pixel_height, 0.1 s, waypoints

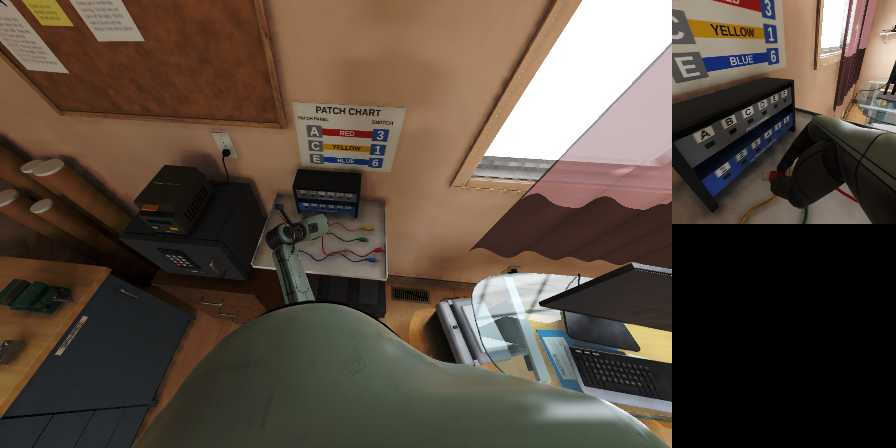R -93 751 562, -16 78 61, 97 0 25, 2, tips 21 41 149, 22 69 150, 8 55 76, -14 52 68. Head -15 54. Camera 826, 0 81 59, 100 0 0

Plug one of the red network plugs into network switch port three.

R315220075500518500498t502519494i503481493m500500500r500500500 E503500
